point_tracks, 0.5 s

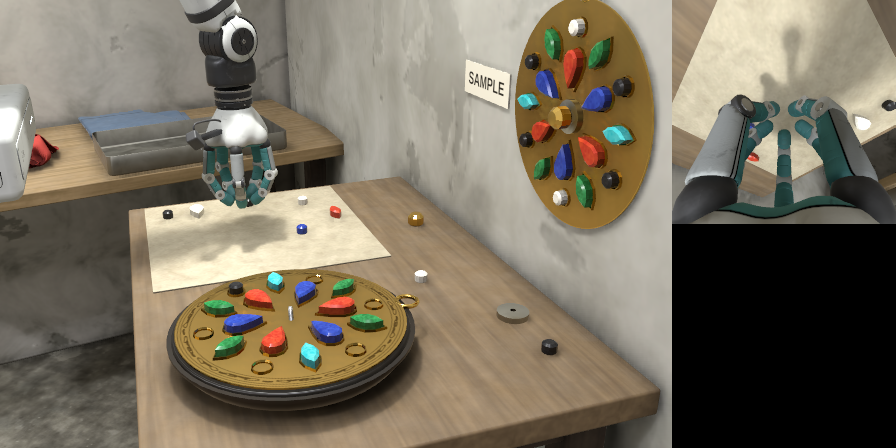R -156 -48 1158, 3 93 37, -9 -37 93, 28, tips 0 -22 147, 21 -7 147, 13 18 147, -13 18 146, -21 -7 147. Base. Camera 470, -3 -92 -38
0: (234.8, 123.0, 1.114)
1: (240.6, 198.9, 1.136)
2: (241.6, 189.3, 1.181)
3: (0.000, -0.022, 0.147)
4: (0.021, -0.007, 0.147)
5: (0.013, 0.018, 0.147)
6: (-0.013, 0.018, 0.146)
7: (-0.021, -0.007, 0.147)
base: (0.000, 0.000, 0.000)

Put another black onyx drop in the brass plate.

0: (240.1, 118.9, 1.246)
1: (245.8, 186.9, 1.269)
2: (245.1, 178.6, 1.313)
3: (0.000, -0.022, 0.146)
5: (0.013, 0.019, 0.147)
7: (-0.022, -0.007, 0.146)
